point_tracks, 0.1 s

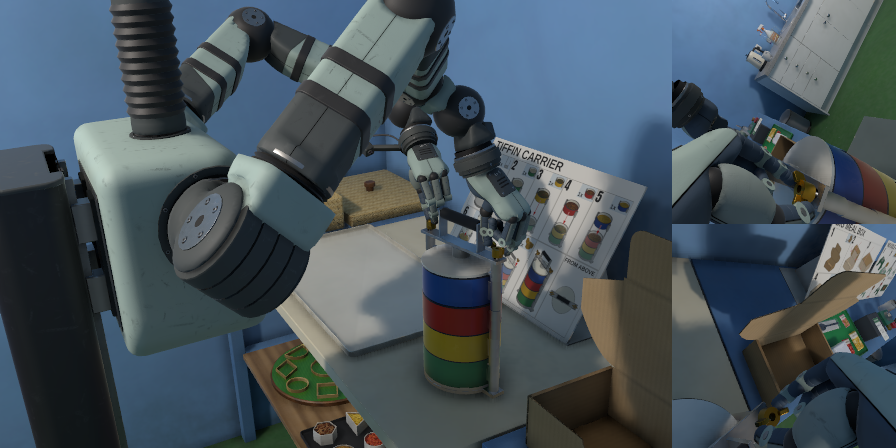R 234 29 981, -7 83 55, 72 42 -55, 9, tips 12 24 104, 13 55 106, 5 37 62, -8 34 55. L 154 -14 1102, 20 97 16, -11 -14 98, 10, tips 12 -23 104, 12 -55 106, 6 -36 63, -8 -34 55. Base. Camera 654, -6 -93 -36
0: (515.0, 170.2, 0.916)
1: (488.7, 238.7, 0.989)
2: (505.9, 247.6, 0.973)
3: (0.012, 0.024, 0.104)
4: (0.013, 0.055, 0.106)
5: (0.005, 0.037, 0.062)
6: (-0.008, 0.034, 0.055)
10: (417.2, 141.5, 1.083)
11: (428.0, 213.4, 1.117)
12: (432.6, 215.8, 1.087)
13: (0.012, -0.023, 0.104)
14: (0.012, -0.055, 0.106)
15: (0.006, -0.036, 0.063)
16: (-0.008, -0.034, 0.055)
base: (0.000, 0.000, 0.000)

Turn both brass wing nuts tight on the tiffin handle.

0: (515.9, 163.3, 0.911)
1: (487.8, 234.6, 0.980)
2: (507.6, 239.4, 0.973)
3: (0.012, 0.024, 0.105)
4: (0.013, 0.054, 0.106)
5: (0.005, 0.036, 0.063)
6: (-0.008, 0.034, 0.056)
10: (416.4, 135.4, 1.078)
11: (424.1, 208.7, 1.109)
12: (434.5, 209.2, 1.086)
13: (0.011, -0.024, 0.104)
14: (0.012, -0.053, 0.106)
16: (-0.008, -0.034, 0.056)
